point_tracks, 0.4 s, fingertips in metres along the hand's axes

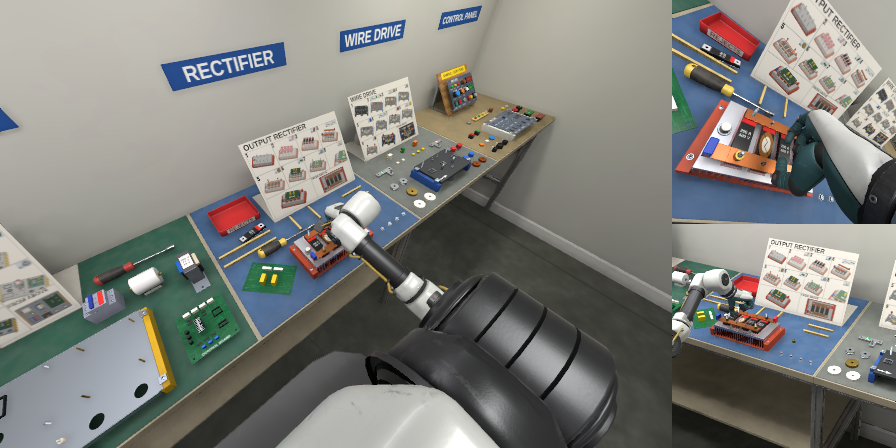R -3 25 774, -1 64 77, -46 -69 56, 12, tips 17 28 106, 17 66 108, 7 43 74, -10 40 66, -21 39 59. Base. Head -39 48. Camera 698, 0 -67 -75
0: (334.1, 204.7, 0.682)
1: (336.2, 234.5, 0.765)
2: (331.7, 227.4, 0.783)
3 thumb: (0.017, 0.028, 0.106)
4 index: (0.017, 0.066, 0.108)
5 middle: (0.007, 0.043, 0.074)
6 ring: (-0.010, 0.040, 0.066)
7 little: (-0.021, 0.039, 0.059)
base: (0.000, 0.000, 0.000)
head: (-0.685, 0.838)

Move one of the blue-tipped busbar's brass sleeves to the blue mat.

0: (322.7, 223.0, 0.672)
1: (326.2, 251.4, 0.754)
2: (321.4, 243.9, 0.772)
4 index: (0.017, 0.066, 0.107)
5 middle: (0.007, 0.044, 0.073)
6 ring: (-0.010, 0.040, 0.065)
